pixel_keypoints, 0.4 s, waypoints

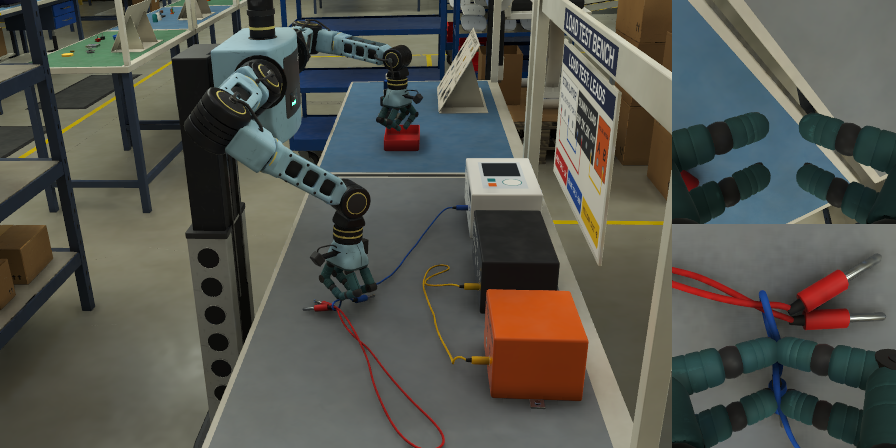R 20 157 1529, -2 94 34, -66 -27 70, 0, tips 19 -10 108, 19 2 109, -19 5 107, -19 -12 108. L 185 -279 2226, 3 92 40, -71 30 -63, 16, tips 19 16 109, 19 -16 109, -19 -16 109, -19 16 109. Base. Camera 776, -4 -92 -40

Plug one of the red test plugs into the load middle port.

R519547492520631491514626491t500504497i500495496m500497499r500504497 L560302500t500499499i500501500m500500500r500500500
